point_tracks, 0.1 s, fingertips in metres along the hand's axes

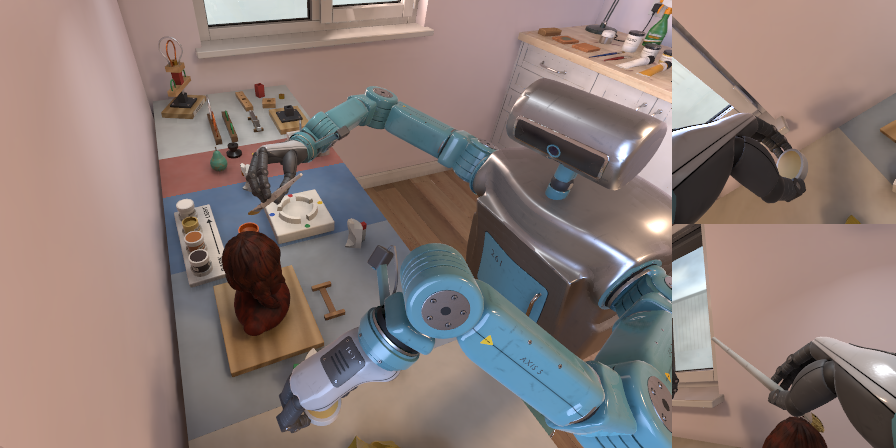R -120 -53 708, -5 92 -40, -84 -25 -47, 6, tips 16 34 124, 25 55 126, 7 56 125. L -18 215 468, -7 68 73, 87 -31 38, 41, tips 15 -17 124, 23 -73 125, 6 -73 125. Base. Camera 759, 2 -75 -66
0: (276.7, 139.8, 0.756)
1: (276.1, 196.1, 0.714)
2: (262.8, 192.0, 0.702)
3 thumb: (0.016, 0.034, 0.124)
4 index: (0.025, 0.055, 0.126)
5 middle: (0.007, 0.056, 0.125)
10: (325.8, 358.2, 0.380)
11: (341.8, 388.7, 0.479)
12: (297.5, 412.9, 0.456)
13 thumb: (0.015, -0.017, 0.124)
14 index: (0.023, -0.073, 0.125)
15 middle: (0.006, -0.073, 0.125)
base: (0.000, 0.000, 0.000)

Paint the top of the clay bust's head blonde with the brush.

0: (284.0, 142.2, 0.737)
1: (286.8, 200.4, 0.697)
2: (277.0, 197.7, 0.686)
3 thumb: (0.018, 0.054, 0.117)
4 index: (0.022, 0.044, 0.121)
5 middle: (0.006, 0.048, 0.121)
10: (325.6, 358.2, 0.381)
11: (336.4, 391.6, 0.476)
12: (303.1, 409.7, 0.459)
13 thumb: (0.016, -0.033, 0.121)
14 index: (0.023, -0.065, 0.123)
15 middle: (0.006, -0.067, 0.124)
